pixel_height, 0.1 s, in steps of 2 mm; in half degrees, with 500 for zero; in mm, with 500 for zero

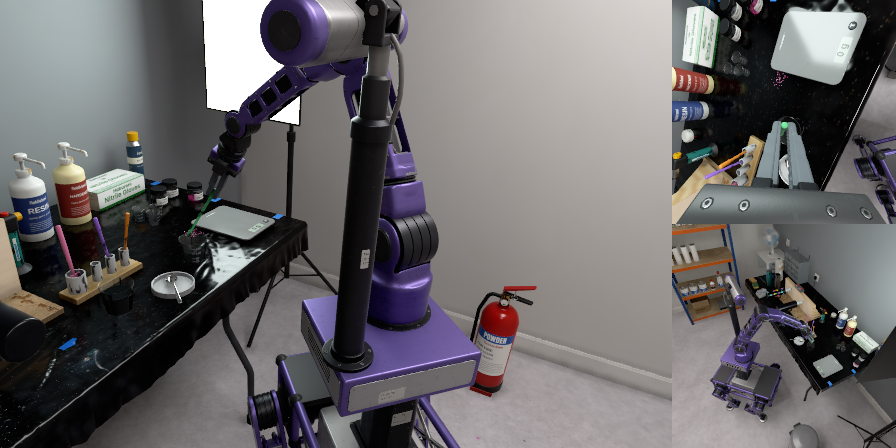R -292 489 1174, -39 87 29, 88 44 -16, 8. Camera 1444, 3 43 90, 100 -7 0

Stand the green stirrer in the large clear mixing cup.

R213202463500500500492
